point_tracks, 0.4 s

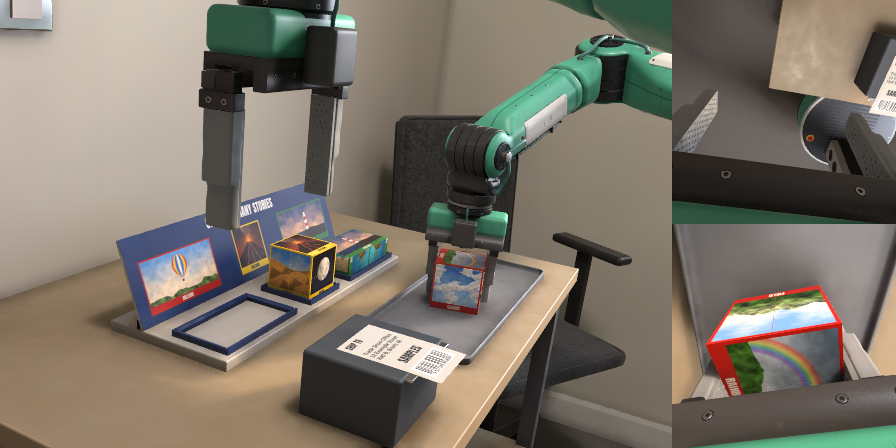R 182 96 1054, -9 96 28, 96 15 -23, 69. L -41 -22 488, -8 96 28, 47 -21 86, 110. Base. Camera 401, 9 -96 -28
0: (467.9, 210.0, 1.020)
1: (427.1, 281.9, 1.064)
2: (487.0, 292.4, 1.043)
10: (286.4, 10.3, 0.454)
11: (321.1, 176.3, 0.543)
12: (217.7, 209.1, 0.432)
base: (0.000, 0.000, 0.000)

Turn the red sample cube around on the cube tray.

0: (466.6, 212.0, 1.019)
1: (427.6, 284.5, 1.061)
2: (483.8, 294.0, 1.044)
10: (287.5, 9.9, 0.454)
11: (321.7, 176.0, 0.544)
12: (218.5, 208.4, 0.432)
